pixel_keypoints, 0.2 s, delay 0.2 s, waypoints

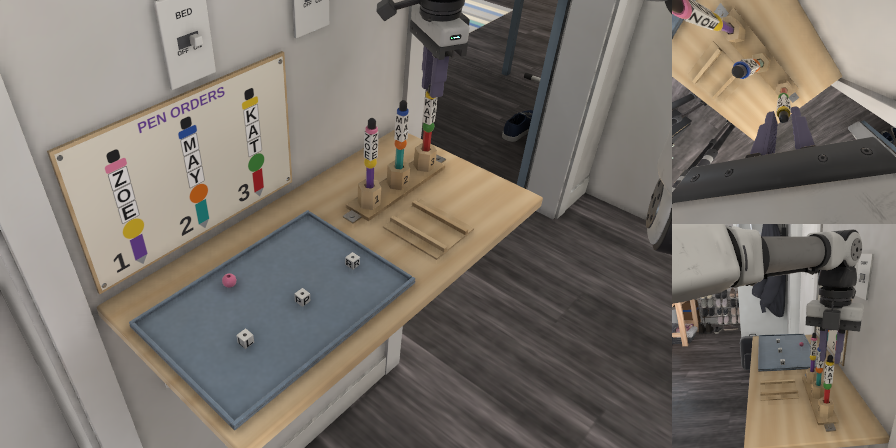R 160 -229 1041, 1 76 65, -32 -61 72, 21. Camera 670, -1 -76 -65

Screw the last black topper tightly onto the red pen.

R602185499604298502585285496
